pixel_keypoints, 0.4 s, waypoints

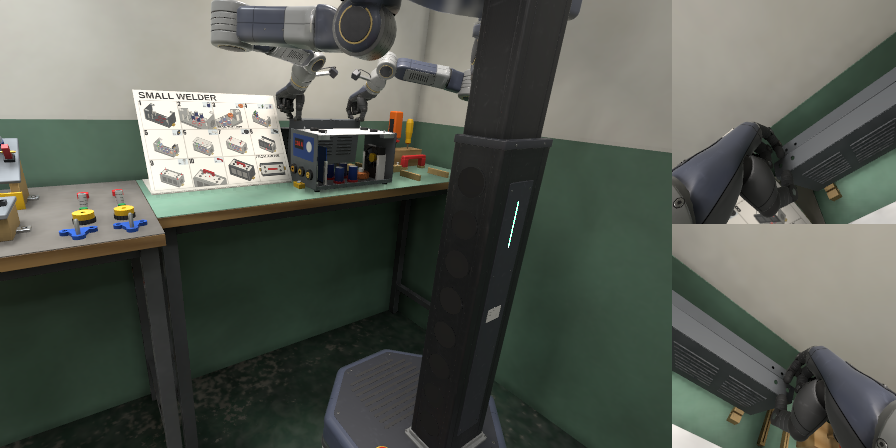R 69 -382 1371, -12 89 43, -53 -43 73, 8, tips 18 30 107, 18 62 108, 6 44 64, -10 41 58, -21 40 52. L -147 -346 1234, -12 89 44, 54 43 -72, 9, tips 18 -29 107, 19 -63 108, 6 -44 64, -9 -41 57, -21 -41 51. Base. Camera 1104, 5 -94 -34

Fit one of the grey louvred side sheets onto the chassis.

R524264475521318481518316475t501504497i501496499m500499504r500501503l500500503 L459253472458314478455312472t501485492i502514492m500500500r499497499l500499500 B500500500
